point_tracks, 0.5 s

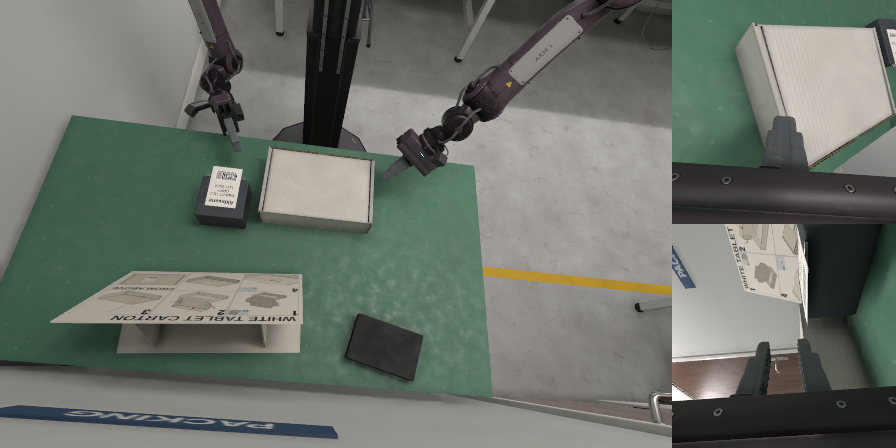R -264 -213 947, 36 87 -32, -9 38 92, 26. L 136 -129 942, -71 51 50, -70 -60 -39, 0. Base. Camera 931, 11 -36 -93
0: (222.8, 107.3, 0.985)
1: (233.2, 137.1, 0.925)
2: (236.2, 147.3, 0.968)
10: (424.6, 145.8, 0.882)
11: (384.2, 171.3, 0.938)
12: (389.1, 176.3, 0.946)
base: (0.000, 0.000, 0.000)

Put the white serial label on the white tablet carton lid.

0: (224.0, 105.4, 0.976)
1: (226.6, 137.4, 0.913)
2: (229.5, 147.5, 0.956)
10: (424.6, 145.8, 0.882)
11: (384.2, 171.4, 0.938)
12: (389.2, 176.3, 0.946)
